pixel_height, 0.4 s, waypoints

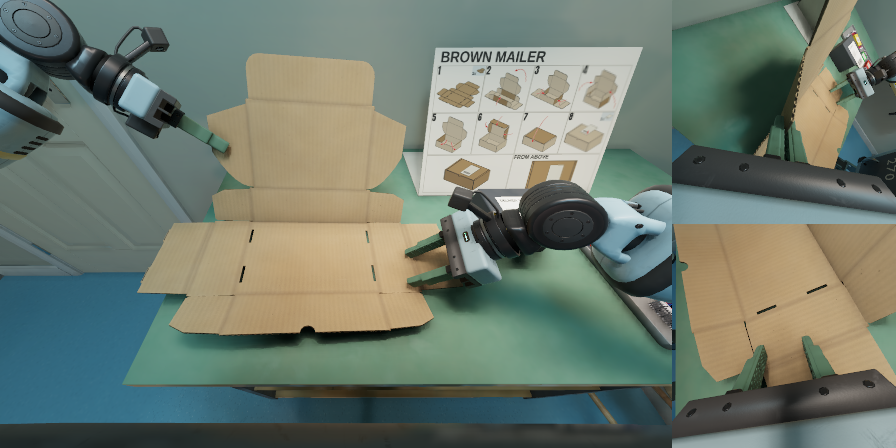R 143 369 213, -64 76 8, 12 0 99, 50. L -202 215 364, 70 71 8, 49 -39 -78, 3. Base. Head 0 50. Camera 388, 0 76 65, 100 0 0

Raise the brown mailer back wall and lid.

R413266015500500499499 L223141169501499498497 B500500500
